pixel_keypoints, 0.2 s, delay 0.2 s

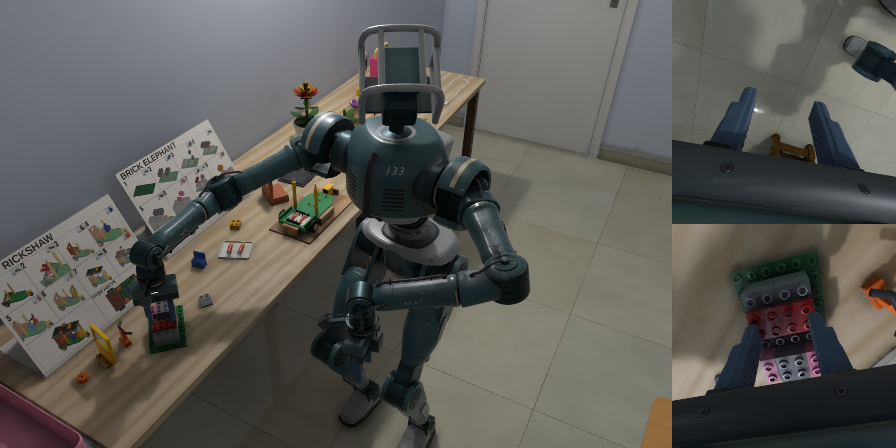R -454 243 1586, 1 81 58, -96 17 -21, 44. L 61 328 1402, 4 81 58, 39 -55 74, 50. Base. Camera 1194, -2 -81 -59

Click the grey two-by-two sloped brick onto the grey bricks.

R337550523356598523332607520 L525656500 B500500500
